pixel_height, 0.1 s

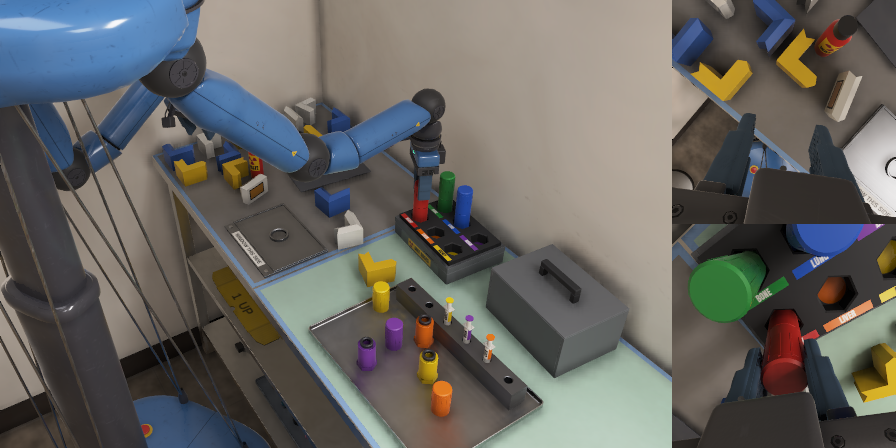R 180 963 1347, -1 100 -1, 11 0 -99, 36. L -368 897 1532, 15 94 30, 89 0 -46, 50. Base. Camera 1104, -2 62 79, 100 3 0

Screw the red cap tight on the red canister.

R421188142501555499490 L199130207 B500500500
